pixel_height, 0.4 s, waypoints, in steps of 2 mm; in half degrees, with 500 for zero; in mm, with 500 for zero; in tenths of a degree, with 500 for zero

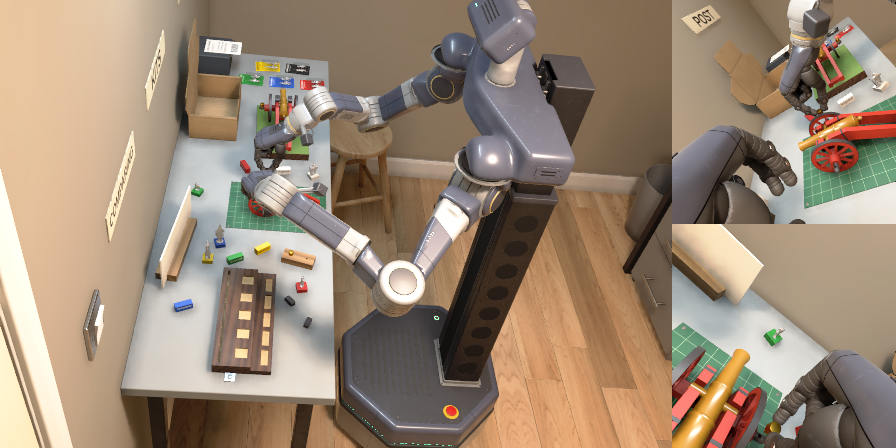R -39 1231 1489, -4 100 0, -100 -4 -2, 1, tips 15 34 124, 16 57 125, 7 44 64, -11 43 57, -22 42 52. L -32 1142 1247, -6 97 24, 27 24 -93, 28, tips 14 -25 124, 23 -68 126, 6 -68 125, -10 -40 66, -21 -40 59. Base. Camera 2138, 8 69 72, 99 -12 0

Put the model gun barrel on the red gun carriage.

R266167452500500497499t500506498i501493497m500501499r500500500l500500500 L263203498t500500500i500500500m500500500r500500500l500500500 B500500500
